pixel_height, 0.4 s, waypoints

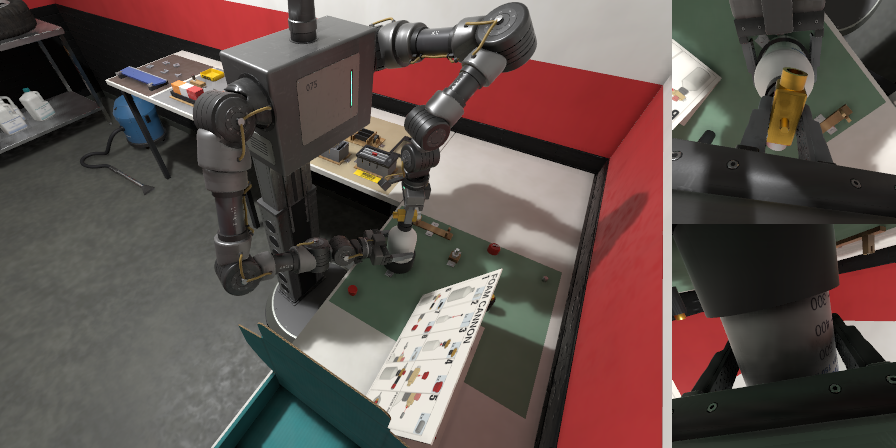R 203 818 670, 95 18 26, -26 0 97, 85. L 199 685 669, 0 100 0, 5 0 100, 26. Base. Camera 907, -1 73 68, 100 1 0

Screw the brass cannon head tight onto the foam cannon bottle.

R402243089500498500525 L406214222500501501474
